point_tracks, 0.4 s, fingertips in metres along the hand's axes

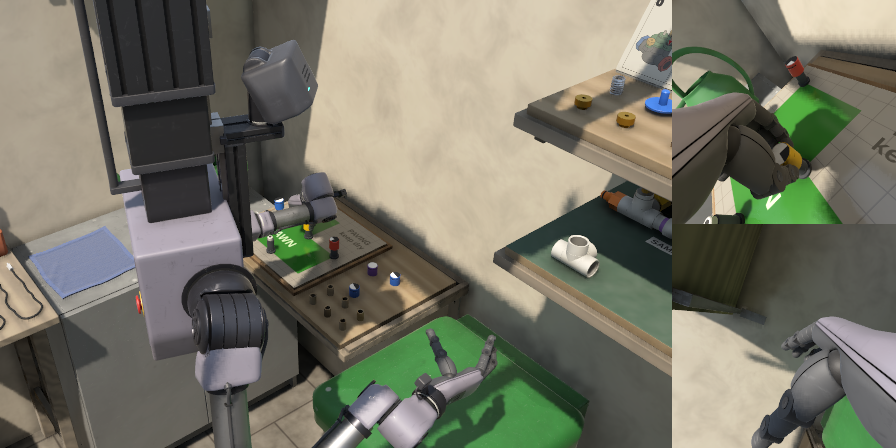R 238 220 1469, 6 -73 68, 98 17 9, 96, tips 15 -12 123, 26 105 124, 5 106 125, -16 106 122, -40 102 103. L -81 -2 2293, 0 81 59, 42 54 -73, 20, tips 15 -29 123, 22 -64 125, 5 -64 124, -12 -43 56, -28 -40 51. Base. Camera 1385, 0 -82 -57
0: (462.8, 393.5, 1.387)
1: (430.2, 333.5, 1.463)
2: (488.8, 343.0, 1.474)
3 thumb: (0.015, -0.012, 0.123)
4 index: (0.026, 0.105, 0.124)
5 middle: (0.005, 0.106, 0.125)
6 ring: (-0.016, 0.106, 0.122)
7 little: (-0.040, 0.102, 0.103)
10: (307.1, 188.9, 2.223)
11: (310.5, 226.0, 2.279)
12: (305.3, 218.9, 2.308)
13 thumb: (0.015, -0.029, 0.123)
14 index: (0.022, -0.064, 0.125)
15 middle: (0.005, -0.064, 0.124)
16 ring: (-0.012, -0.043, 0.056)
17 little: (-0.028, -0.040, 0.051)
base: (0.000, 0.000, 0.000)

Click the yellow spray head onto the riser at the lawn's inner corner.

0: (462.8, 394.6, 1.384)
1: (430.0, 334.5, 1.461)
2: (488.8, 344.0, 1.471)
10: (307.2, 188.2, 2.224)
11: (309.6, 224.5, 2.283)
12: (306.3, 220.1, 2.302)
13 thumb: (0.022, -0.077, 0.095)
14 index: (0.020, -0.038, 0.113)
15 middle: (0.005, -0.040, 0.112)
16 ring: (-0.012, -0.042, 0.056)
17 little: (-0.027, -0.040, 0.051)
